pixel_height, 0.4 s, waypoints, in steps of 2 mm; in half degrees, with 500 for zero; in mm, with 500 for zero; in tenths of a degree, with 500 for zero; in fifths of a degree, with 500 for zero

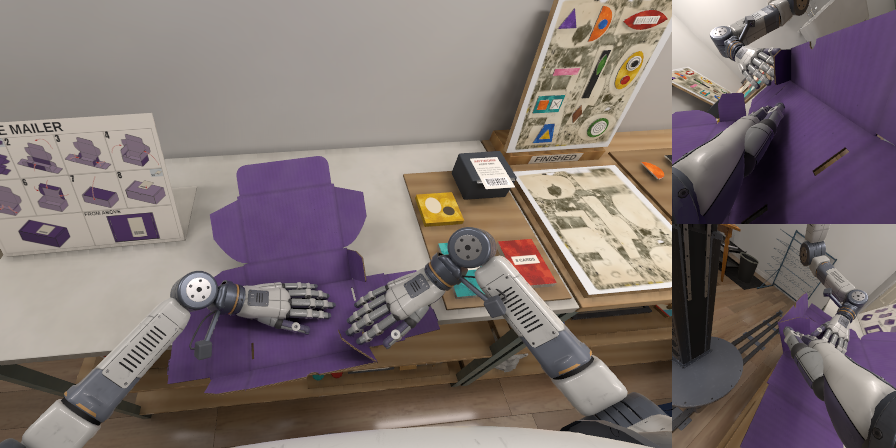R 131 636 230, -6 98 -17, -95 -10 -29, 29, tips 55 104 74, 27 141 100, 4 154 101, -18 145 98, -40 123 85. L -105 693 262, 28 96 3, -95 28 -9, 31, tips 56 -104 74, 27 -144 96, 5 -155 100, -17 -144 96, -40 -123 85. Base. Head -6 52. Camera 1502, 0 79 62, 100 0 0

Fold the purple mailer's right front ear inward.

R432336430513540513501t501501500i500501499m501499501r500500499l500500500 L286325399498500507485t500500500i500504504m500521519r500504505l500501500 B500500500
